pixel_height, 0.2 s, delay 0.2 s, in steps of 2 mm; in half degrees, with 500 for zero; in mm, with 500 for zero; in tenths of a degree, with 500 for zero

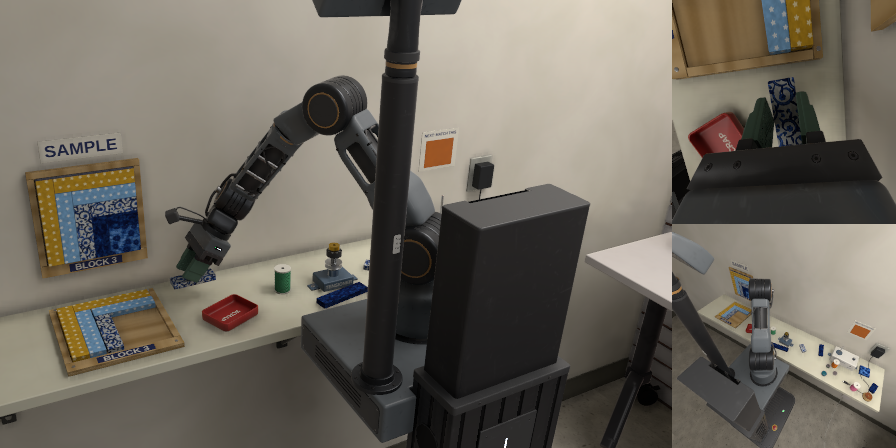R -293 744 1324, -52 82 -23, -50 -8 86, 30. Base. Camera 1697, 2 42 91, 100 -4 0

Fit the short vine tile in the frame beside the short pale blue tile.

R146287474503502502496 B500500500
